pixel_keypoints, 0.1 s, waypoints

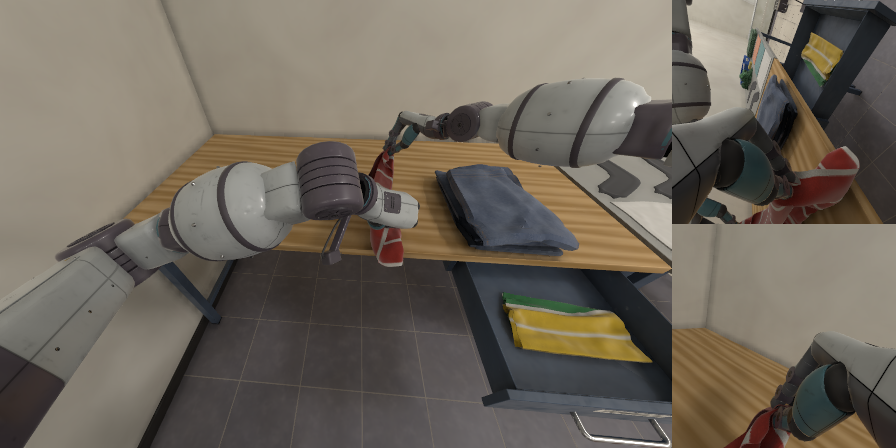R 179 -254 742, -45 43 78, -23 -90 36, 0, tips 20 44 154, 31 61 154, 6 63 155. L 106 -9 516, 0 10 99, -100 0 0, 0, tips 19 -52 154, 29 -65 155, 5 -64 155. Base. Head 5 45. Camera 1329, 0 -71 -71

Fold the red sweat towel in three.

R578343503t505534486i497480491m501488494 L557479505539493503548493503t506468486i499521491m501510495 B500500500
